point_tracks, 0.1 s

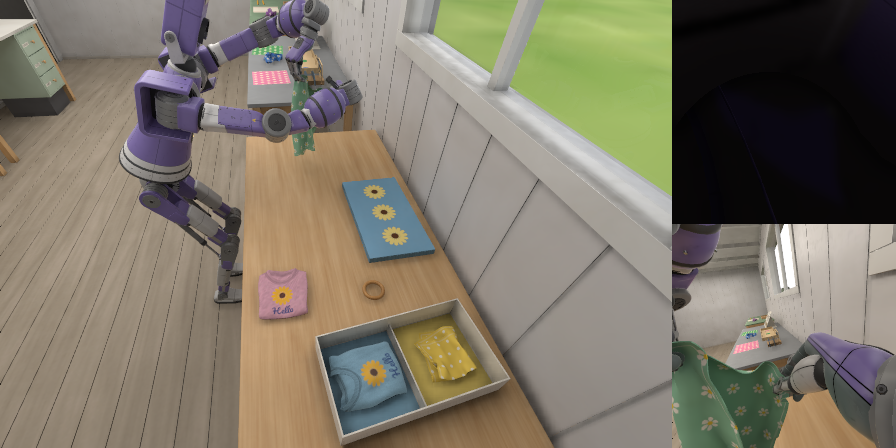R -44 -518 1291, -64 17 75, 37 -79 49, 0, tips 19 45 125, 20 57 127, 7 46 125, -13 47 122. L -140 -563 1205, 8 64 77, 77 -53 36, 0, tips 19 -47 125, 25 -56 127, 5 -46 125, -12 -47 122. Base. Camera 841, 4 -71 -70
0: (343.6, 82.2, 1.201)
1: (323.4, 98.4, 1.286)
2: (325.3, 95.5, 1.296)
3: (0.019, 0.045, 0.125)
4: (0.020, 0.057, 0.127)
5: (0.007, 0.046, 0.125)
6: (-0.013, 0.047, 0.122)
10: (292.5, 42.5, 1.113)
11: (300.5, 75.2, 1.209)
12: (296.2, 77.1, 1.202)
13: (0.019, -0.047, 0.125)
14: (0.025, -0.056, 0.127)
15: (0.005, -0.046, 0.125)
16: (-0.012, -0.047, 0.122)
base: (0.000, 0.000, 0.000)

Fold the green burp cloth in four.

0: (341.6, 78.3, 1.192)
1: (323.1, 97.0, 1.281)
2: (324.8, 93.8, 1.290)
3: (0.019, 0.080, 0.108)
4: (0.020, 0.033, 0.116)
5: (0.006, 0.038, 0.120)
6: (-0.013, 0.048, 0.122)
10: (289.2, 43.2, 1.115)
11: (298.0, 76.2, 1.208)
12: (293.3, 77.9, 1.203)
13: (0.019, -0.079, 0.108)
14: (0.019, -0.034, 0.117)
15: (0.005, -0.037, 0.120)
16: (-0.012, -0.048, 0.122)
